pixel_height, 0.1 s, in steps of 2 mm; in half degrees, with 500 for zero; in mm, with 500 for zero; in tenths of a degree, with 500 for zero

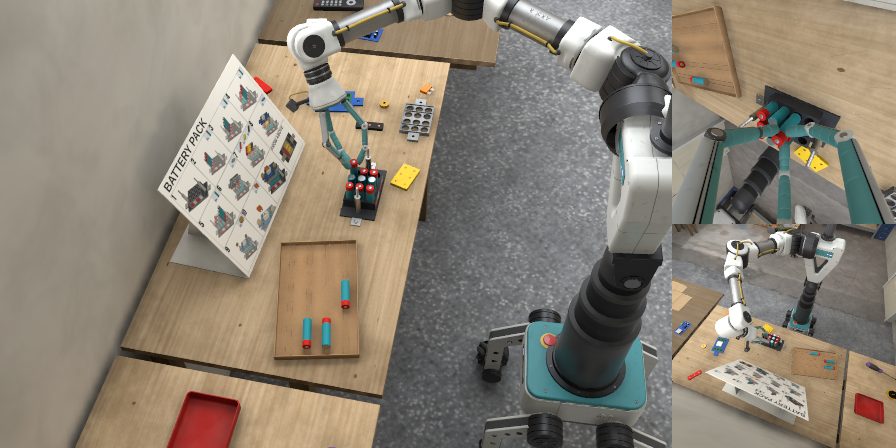R -41 1288 1179, 30 83 -47, 51 28 81, 13, tips 0 -14 199, 8 4 197, -13 9 199. Base. Camera 2176, -5 79 61, 100 6 0

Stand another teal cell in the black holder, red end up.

R350162442500501500487t500506498i498499499m507493497 B500500500
